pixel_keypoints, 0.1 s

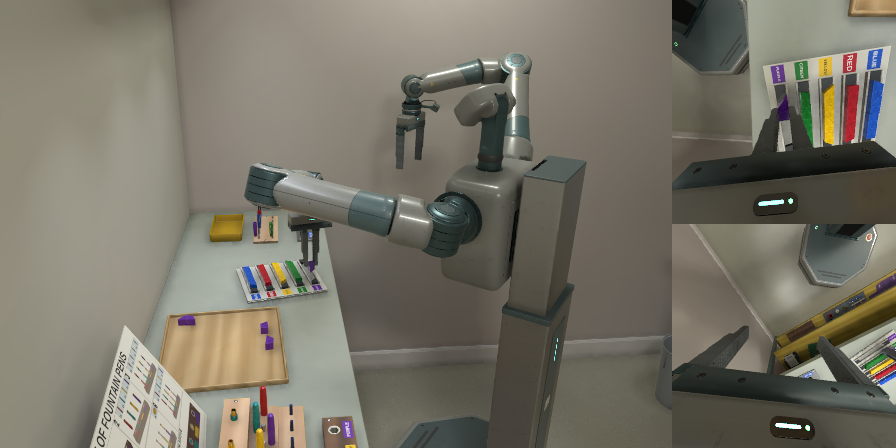R 257 -222 2093, 0 93 37, -56 31 -77, 128. L -80 118 1873, 0 93 38, -95 11 -29, 19. Base. Camera 886, 0 -93 -38

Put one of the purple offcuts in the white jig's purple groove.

R573354500581398500562412500 L473503501471556502477555499 B500500500
